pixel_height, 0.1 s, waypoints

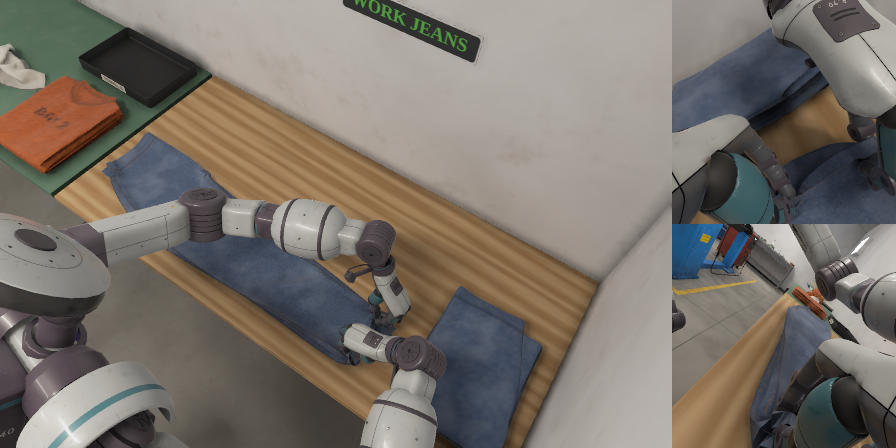R 102 1313 553, -13 97 22, -79 -23 57, 0, tips 22 50 152, 30 71 154, 6 70 153. L 168 1313 652, -25 97 5, -80 -24 56, 0, tips 21 -53 151, 29 -70 154, 6 -66 152. Base. Camera 1348, 4 81 58, 100 -4 0

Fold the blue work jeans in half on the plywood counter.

R352351029500500499499t501510497i500491497m500498499 L377316029500500499500t501496499i501507498m500499501 B500500500
